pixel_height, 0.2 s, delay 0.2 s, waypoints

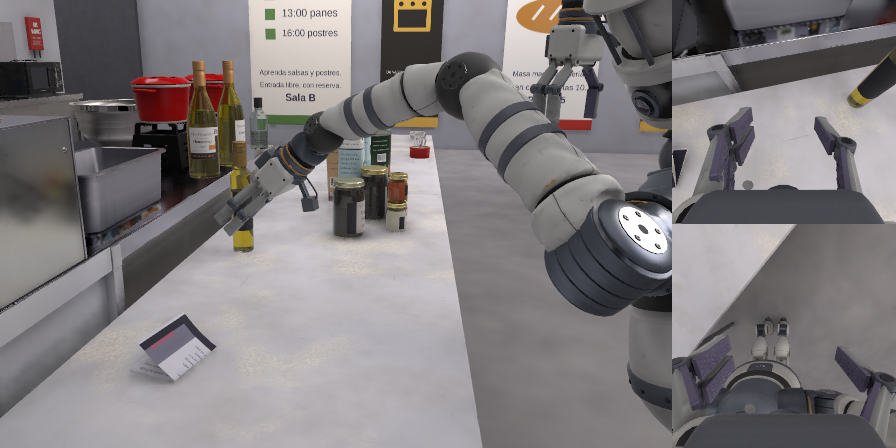R 382 98 959, 0 100 0, 80 0 60, 120. L -173 278 1018, -67 69 27, 37 0 93, 78. Camera 420, 0 28 96, 100 0 0

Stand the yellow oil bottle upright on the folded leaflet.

R567120322 L249207125523540523500
